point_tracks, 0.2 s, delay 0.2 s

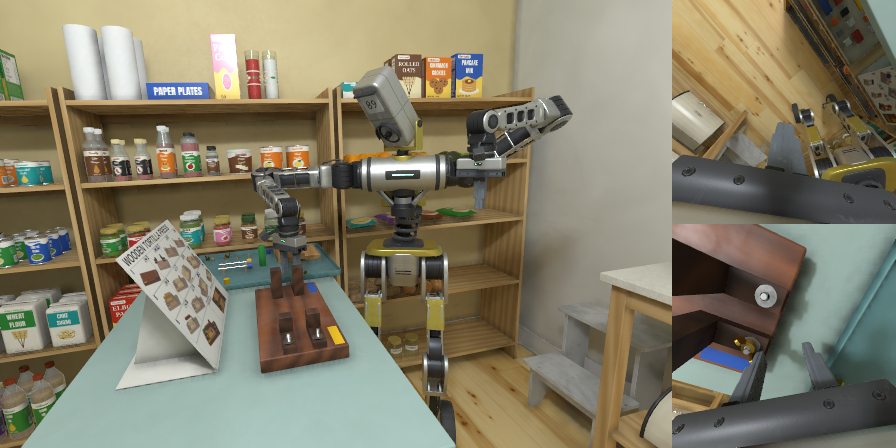R -145 153 1125, 4 98 20, -75 -11 65, 46. L 379 -51 920, 5 98 20, -77 -9 63, 0. Base. Camera 439, -4 -98 -20
0: (287.8, 234.2, 1.100)
1: (297.1, 272.3, 1.103)
2: (283.5, 268.4, 1.146)
10: (480.2, 157.3, 0.896)
11: (474.6, 203.3, 0.926)
12: (482.4, 203.7, 0.914)
base: (0.000, 0.000, 0.000)

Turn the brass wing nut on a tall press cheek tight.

0: (290.8, 236.2, 1.076)
1: (300.5, 275.2, 1.079)
2: (286.3, 271.1, 1.121)
10: (480.3, 157.4, 0.896)
11: (474.7, 203.4, 0.926)
12: (482.5, 203.8, 0.913)
